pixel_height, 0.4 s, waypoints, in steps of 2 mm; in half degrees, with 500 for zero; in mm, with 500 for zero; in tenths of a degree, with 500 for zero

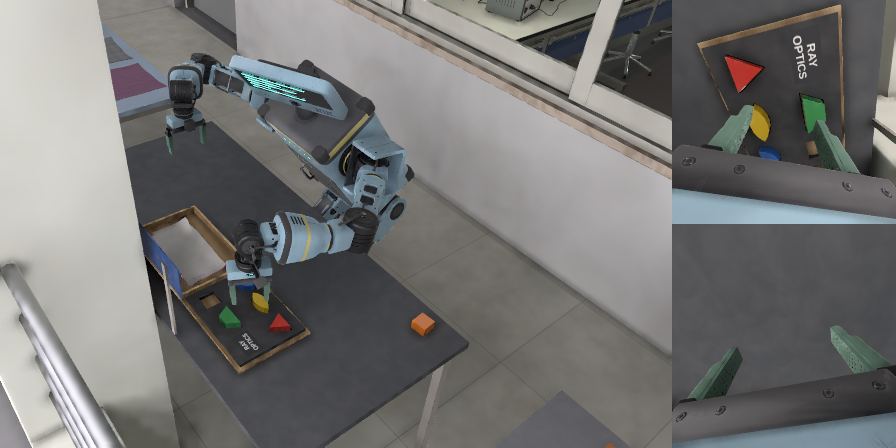R -442 1230 1850, 0 100 -1, 78 0 62, 110. L -152 1232 1148, 0 100 -1, -98 0 -22, 74. Base. Camera 2153, 4 64 76, 100 -6 0

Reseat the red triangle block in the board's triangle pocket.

R186144461500500500501 L279300456500552499500 B500500500
